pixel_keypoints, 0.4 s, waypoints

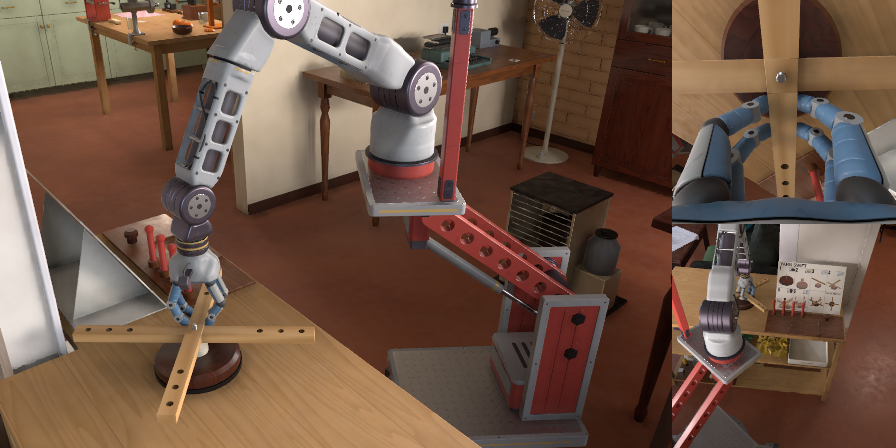R -272 183 1245, -2 90 43, -100 -1 -1, 24, tips 18 -20 146, 18 19 146, -18 19 146, -18 -20 146. Base. Camera 1548, 1 -89 -45

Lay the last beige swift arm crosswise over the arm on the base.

R358559501376637501351637501t500499500i500501500m500501500r500499500 B500500500
